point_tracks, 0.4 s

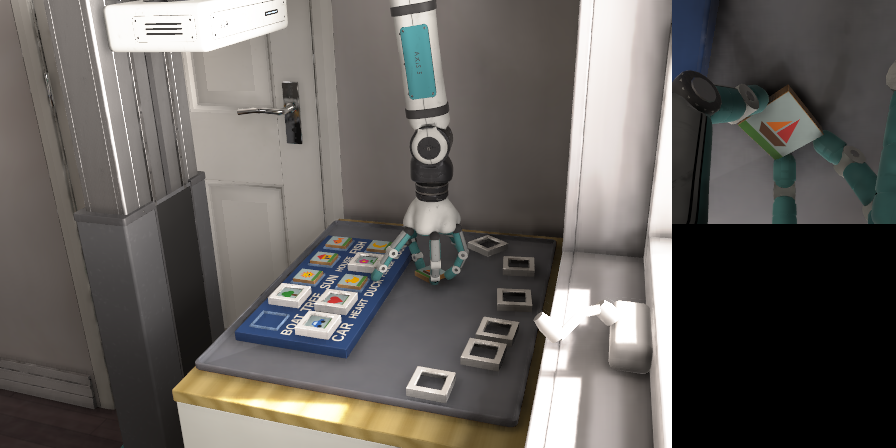R 183 88 1322, 6 93 37, 57 28 -78, 46, tips 0 -31 146, 106 -34 136, 18 25 146, -18 25 146, -107 -35 134. Camera 612, -6 -93 -37
0: (430.9, 210.5, 1.277)
1: (419.6, 263.5, 1.347)
2: (443.0, 275.0, 1.296)
3: (0.000, -0.031, 0.146)
4: (0.106, -0.034, 0.136)
5: (0.018, 0.025, 0.146)
6: (-0.018, 0.025, 0.146)
7: (-0.107, -0.035, 0.134)

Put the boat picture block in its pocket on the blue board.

0: (415.0, 196.6, 1.249)
1: (405.1, 253.5, 1.311)
2: (427.1, 260.4, 1.278)
3: (0.000, -0.027, 0.145)
4: (0.100, -0.033, 0.139)
5: (0.017, 0.022, 0.146)
6: (-0.017, 0.021, 0.145)
7: (-0.100, -0.033, 0.139)
